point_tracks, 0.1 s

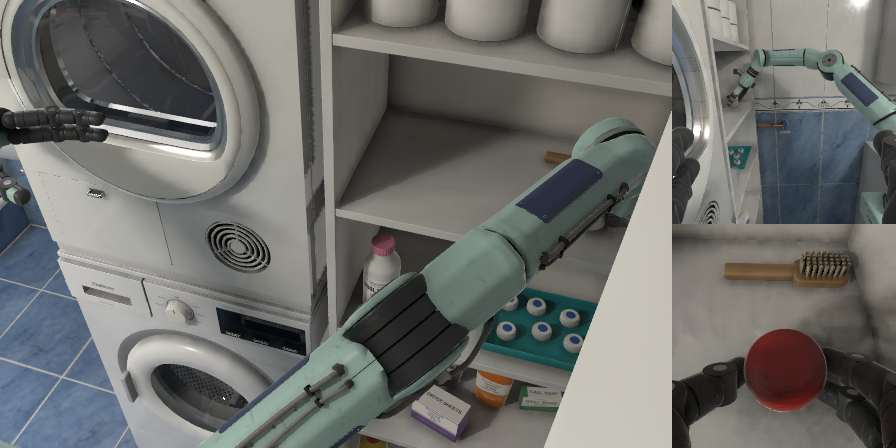R 408 -29 1093, 24 17 95, 93 25 -28, 54, tips 0 -39 177, 15 37 178, -15 38 178. L -408 -97 999, 95 26 -19, -32 62 -72, 152, tips 0 92 177, 15 -91 178, -15 -91 178. Camera 763, -1 -73 -68
0: (598.9, 188.2, 0.978)
1: (565.8, 199.4, 1.103)
2: (613.6, 210.4, 1.082)
3: (0.000, -0.039, 0.177)
4: (0.015, 0.037, 0.178)
5: (-0.015, 0.038, 0.178)
10: (-12.5, 137.7, 1.022)
11: (18.6, 191.3, 0.937)
12: (90.7, 126.6, 1.061)
13: (0.000, 0.092, 0.177)
14: (0.015, -0.091, 0.178)
15: (-0.015, -0.091, 0.178)

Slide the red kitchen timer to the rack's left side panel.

0: (578.6, 183.4, 0.978)
1: (548.2, 196.4, 1.100)
2: (586.2, 203.1, 1.087)
3: (0.000, -0.025, 0.174)
4: (0.015, 0.026, 0.176)
5: (-0.015, 0.026, 0.176)
10: (-13.0, 137.7, 1.022)
11: (18.0, 191.3, 0.937)
12: (90.2, 126.5, 1.061)
